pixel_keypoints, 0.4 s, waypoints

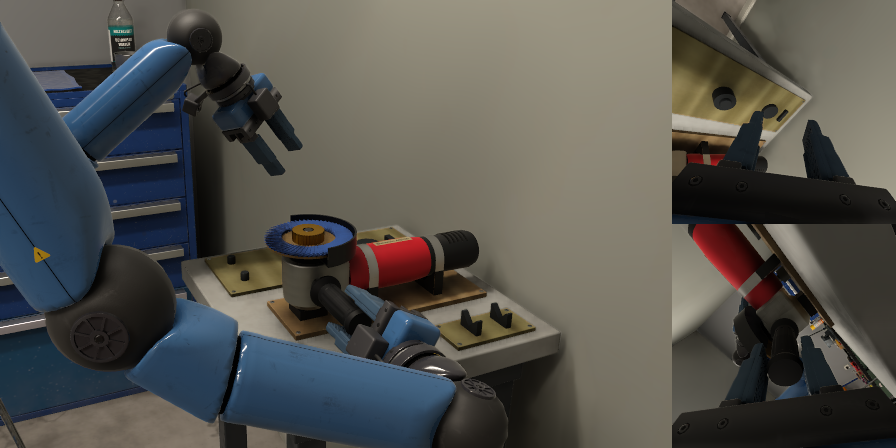R 16 104 814, -44 -33 83, -45 88 12, 39. L -82 -106 1096, 51 68 52, 45 -73 52, 46. Base. Camera 449, 2 -93 -36

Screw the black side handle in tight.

R567710500517621503509644497 L402307500 B500500500
